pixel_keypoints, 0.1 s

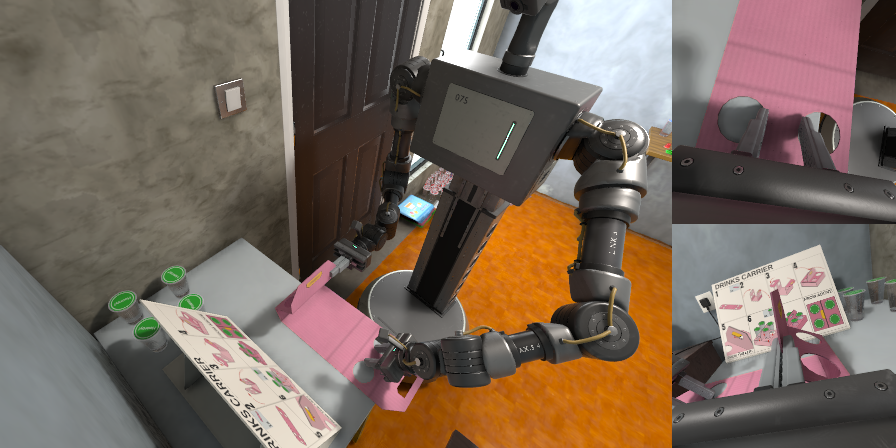R -12 135 881, -64 44 -63, -77 -41 49, 1. L 101 346 817, -50 31 81, 64 -50 58, 38. Base. Camera 1581, 6 -73 -69

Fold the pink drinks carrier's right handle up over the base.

R525551507502586511498582506 L568696501542683498532704504 B500500500
